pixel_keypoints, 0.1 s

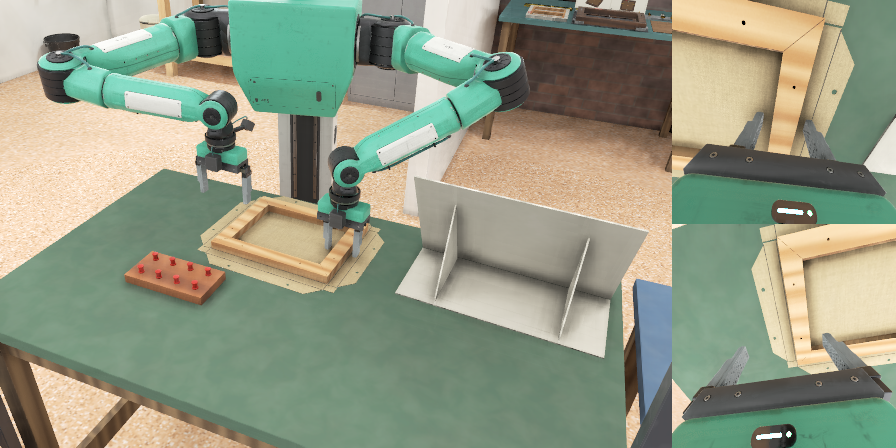R -265 -76 1379, -3 84 54, 91 25 -34, 110. L 14 54 1340, -4 84 54, 91 25 -33, 60. Base. Camera 784, 3 -84 -54

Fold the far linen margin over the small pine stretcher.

R385383500 L506450486529529482481509491 B500500500
